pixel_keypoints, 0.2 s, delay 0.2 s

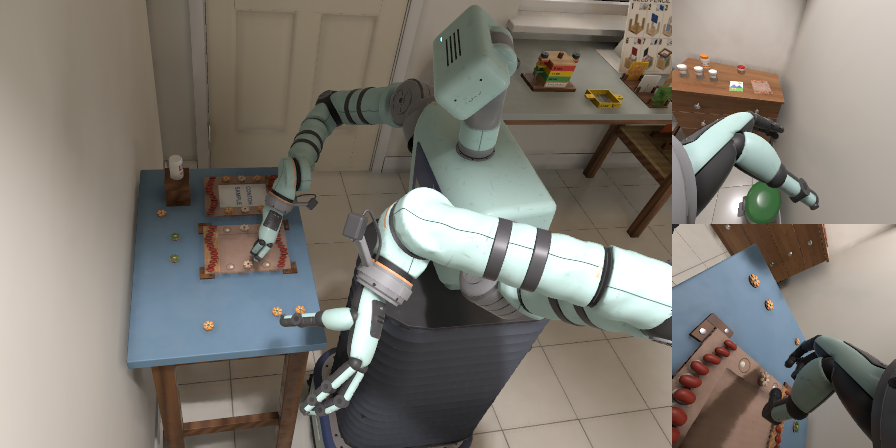R -185 62 1280, -52 56 65, -12 70 -71, 22, tips 14 16 90, 14 63 92, 5 37 62. L -41 153 612, -89 39 22, -28 -87 41, 81, tips 13 10 103, 18 -89 104, 3 -89 105. Base. Camera 1023, 13 -70 -71

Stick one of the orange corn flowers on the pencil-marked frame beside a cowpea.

R457542453433576454431598453t500500500m500500500 L561649500451642500474773500
